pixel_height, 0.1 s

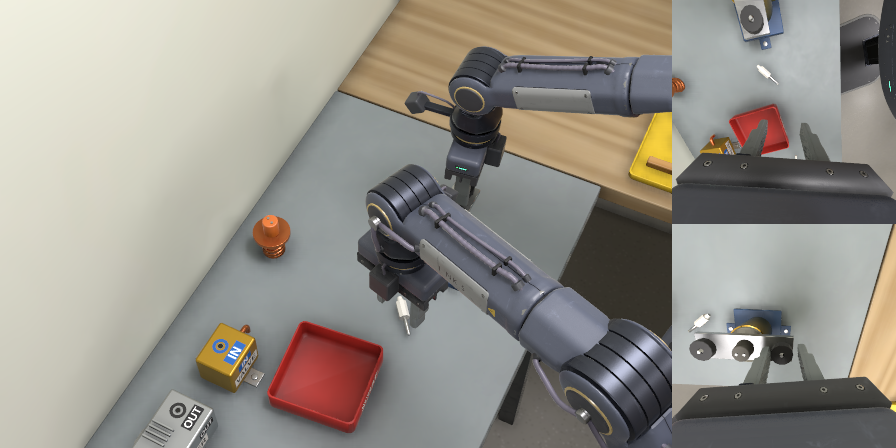R 156 1177 915, -1 100 1, 34 0 94, 38. L 49 1126 679, 0 100 0, 72 0 -69, 46. Camera 1291, -3 81 58, 100 3 0

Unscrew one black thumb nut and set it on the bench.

R465185114500499500464 L400304165500500500500
